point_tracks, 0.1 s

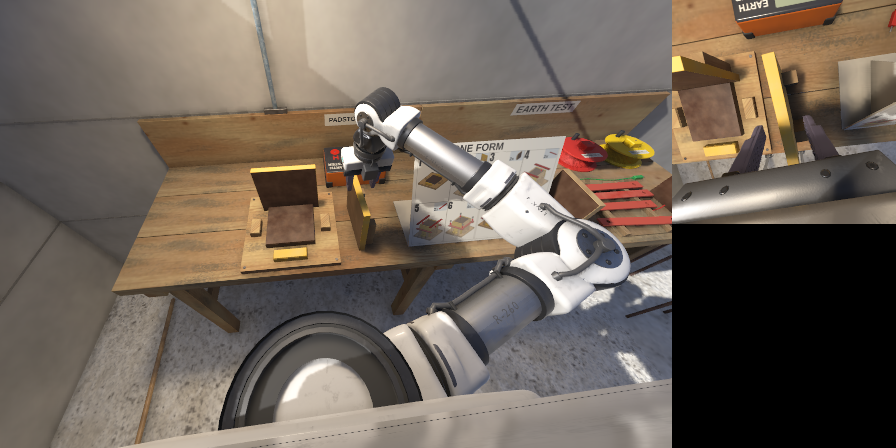R 66 -105 639, -4 43 90, 98 -15 11, 52. Base. Camera 648, 0 -60 -80
0: (367.2, 151.4, 0.531)
1: (346.6, 184.9, 0.635)
2: (373.1, 181.4, 0.643)
base: (0.000, 0.000, 0.000)

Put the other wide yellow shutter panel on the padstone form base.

0: (365.4, 158.8, 0.552)
1: (345.8, 190.1, 0.656)
2: (371.4, 186.6, 0.665)
